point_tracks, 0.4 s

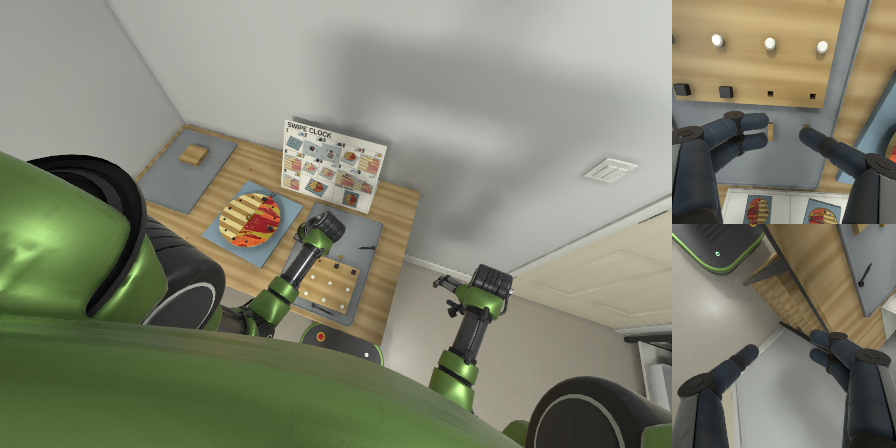R 358 227 839, -25 11 96, -52 -85 -4, 56, tips 0 -37 145, 12 36 147, -12 36 147. L -82 89 945, 2 46 89, -93 -33 19, 29, tips 0 23 129, 12 -23 131, -12 -23 131. Base. Camera 1828, 0 -46 -89
0: (471.6, 298.7, 0.724)
1: (449.6, 301.9, 0.841)
2: (438.0, 282.5, 0.838)
3: (0.000, -0.037, 0.145)
4: (0.012, 0.036, 0.147)
5: (-0.012, 0.036, 0.147)
10: (309.4, 233.3, 0.839)
11: (306.8, 244.7, 0.950)
12: (319.0, 249.4, 0.941)
13: (0.000, 0.023, 0.129)
14: (0.012, -0.023, 0.131)
15: (-0.012, -0.023, 0.131)
base: (0.000, 0.000, 0.000)

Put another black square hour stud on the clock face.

0: (471.7, 298.8, 0.724)
1: (449.6, 302.0, 0.841)
2: (438.0, 282.5, 0.838)
10: (333.1, 249.4, 0.846)
11: (328.7, 259.4, 0.957)
12: (341.2, 263.6, 0.947)
13: (0.000, 0.024, 0.129)
